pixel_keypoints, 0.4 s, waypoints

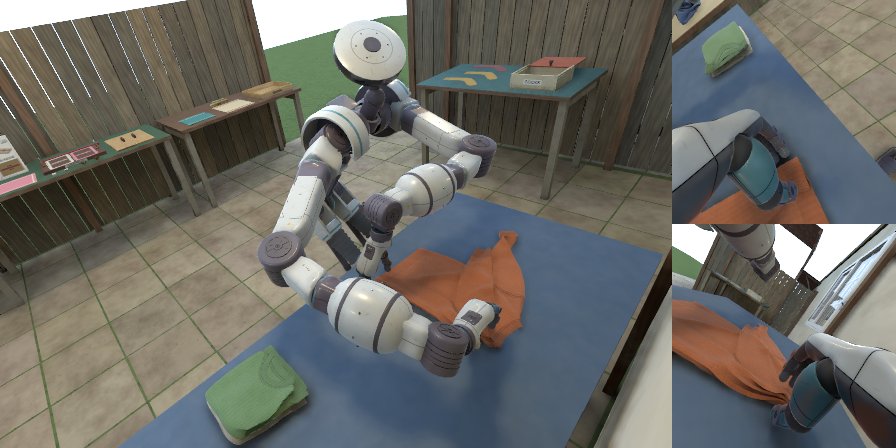R 369 275 913, 44 54 71, 60 -77 22, 41, tips 21 27 153, 30 89 154, 6 89 154. L 144 165 1133, 44 54 71, 60 -77 22, 42, tips 22 -27 153, 30 -89 155, 6 -89 154. Base. Camera 828, -15 -82 -56

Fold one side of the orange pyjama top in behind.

R634633495t500500500i500501500m500500500 L529548497549562498536588496t500500500i500500500m500499500 B500500500
